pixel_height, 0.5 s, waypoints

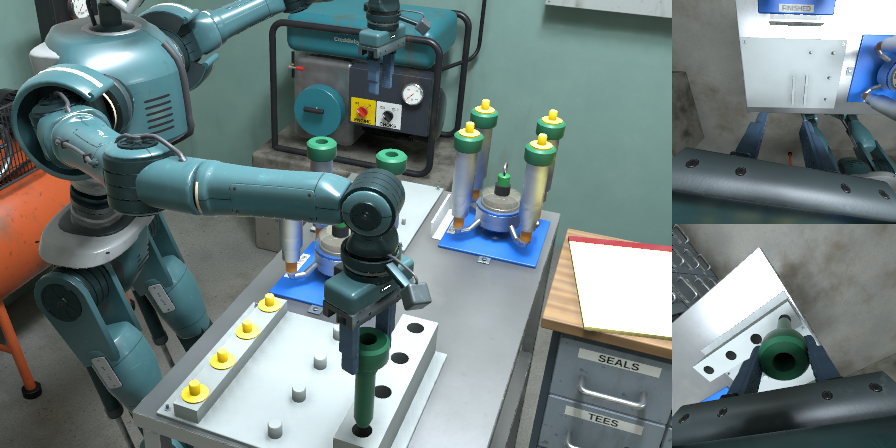R 50 589 717, 1 100 0, -69 0 -73, 51. L 103 511 1486, 1 100 -1, -56 0 -83, 42. Base. Camera 783, 1 49 87, 100 -2 0

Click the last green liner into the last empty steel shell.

R353265278500500500490 L379084272
